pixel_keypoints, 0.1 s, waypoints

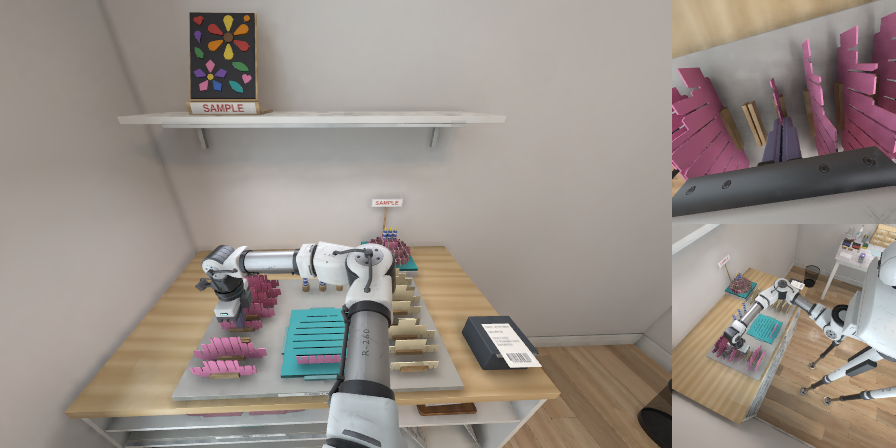R -276 287 651, 0 87 49, -3 -49 87, 1. Base. Camera 620, 0 -87 -49

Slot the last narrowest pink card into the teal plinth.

R394598493404645500405640488 B501500500
